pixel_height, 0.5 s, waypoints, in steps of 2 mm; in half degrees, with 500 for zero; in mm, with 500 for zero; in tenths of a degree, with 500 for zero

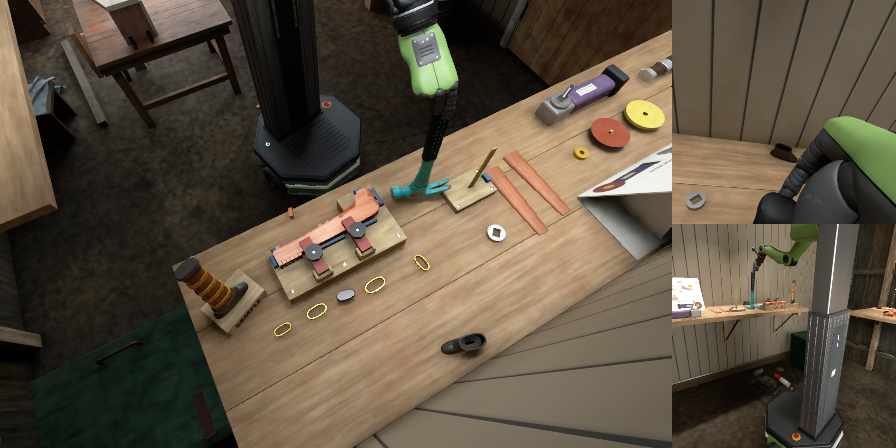R 181 477 450, 32 95 5, 15 0 -99, 12, tips 15 26 125, 15 62 126, 7 45 63, -10 43 56. Base. Camera 1623, -1 90 43, 100 1 0

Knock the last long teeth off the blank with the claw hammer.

R439110571500500501488t504530490i506471486m500500500r500500500
